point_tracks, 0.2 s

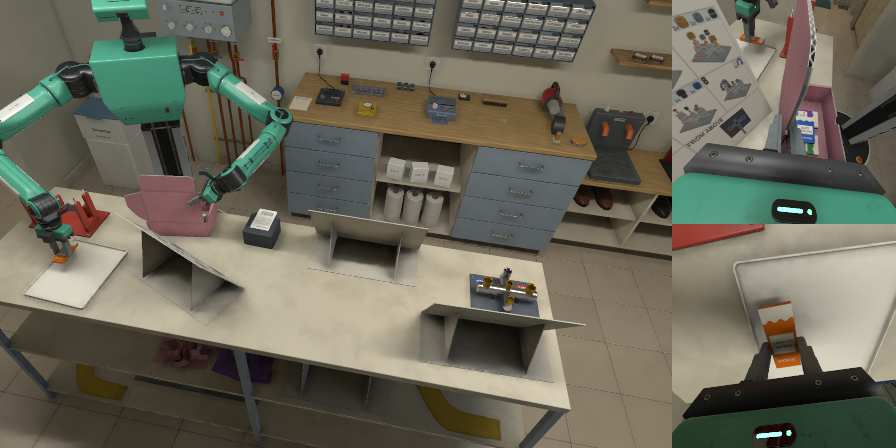R -1004 103 1631, -6 80 60, 98 15 -10, 39. L -542 -86 1674, -84 38 38, 4 -66 75, 7. Base. Camera 1308, 4 -72 -70
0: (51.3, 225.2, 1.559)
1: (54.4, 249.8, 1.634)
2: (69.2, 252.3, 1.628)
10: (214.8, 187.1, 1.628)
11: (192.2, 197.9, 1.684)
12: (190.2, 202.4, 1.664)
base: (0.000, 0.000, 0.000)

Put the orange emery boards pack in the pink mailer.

0: (51.1, 225.5, 1.558)
1: (55.4, 250.3, 1.632)
2: (67.8, 252.4, 1.627)
10: (214.7, 188.1, 1.631)
11: (192.1, 199.6, 1.685)
12: (190.6, 203.0, 1.670)
